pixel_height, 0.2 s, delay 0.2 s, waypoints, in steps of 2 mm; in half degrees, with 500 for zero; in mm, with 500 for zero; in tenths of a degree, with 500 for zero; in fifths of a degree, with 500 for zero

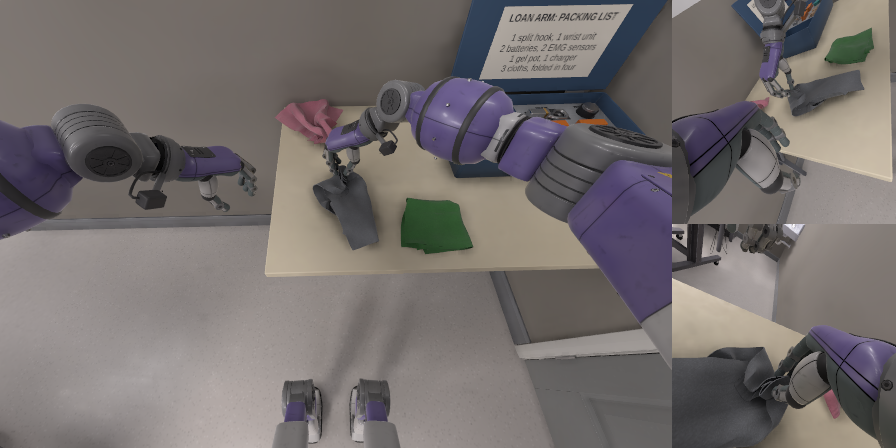R 13 479 431, 0 100 0, -95 0 30, 12, tips 15 34 124, 22 60 127, 4 62 126, -13 62 123. L -196 407 296, 0 100 0, -70 0 -71, 41, tips 15 -19 124, 21 -75 126, 4 -75 125, -12 -75 122. Base. Head 0 60. Camera 1290, 0 87 50, 100 0 0

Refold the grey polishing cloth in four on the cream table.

R341162418500504500529t500485500i499514499m500513499r501512499 L236196441500500500501t500500500i500500500m500500500r500500500 B500500500
